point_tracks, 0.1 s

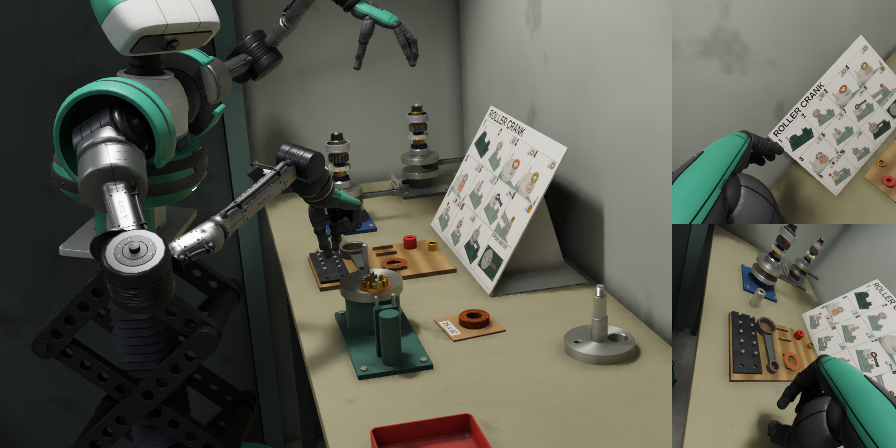R -7 43 1565, 10 93 35, 43 -35 83, 5, tips 15 32 124, 15 62 125, 6 43 74, -9 40 66, -21 39 60. L 105 -344 1847, 9 95 31, -99 5 13, 96, tips 15 12 123, 21 -106 124, 4 -106 125, -13 -107 122, -28 -104 102. Base. Camera 660, -8 -94 -32
0: (324.3, 183.8, 1.523)
1: (327.9, 249.4, 1.554)
2: (334.0, 244.2, 1.575)
3: (0.015, 0.032, 0.124)
4: (0.015, 0.062, 0.125)
5: (0.006, 0.043, 0.074)
6: (-0.009, 0.040, 0.066)
7: (-0.021, 0.039, 0.060)
10: (380.0, 4.2, 1.809)
11: (357.0, 63.7, 1.854)
12: (411.2, 59.9, 1.839)
13: (0.015, 0.012, 0.123)
14: (0.021, -0.106, 0.124)
15: (0.004, -0.106, 0.125)
16: (-0.013, -0.107, 0.122)
17: (-0.028, -0.104, 0.102)
base: (0.000, 0.000, 0.000)

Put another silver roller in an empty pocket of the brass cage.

0: (322.8, 186.4, 1.575)
1: (325.7, 249.9, 1.606)
2: (332.4, 244.8, 1.626)
3: (0.015, 0.033, 0.125)
4: (0.015, 0.061, 0.125)
6: (-0.010, 0.040, 0.065)
7: (-0.021, 0.039, 0.059)
10: (380.2, 4.3, 1.810)
11: (357.1, 63.8, 1.855)
12: (411.4, 59.9, 1.840)
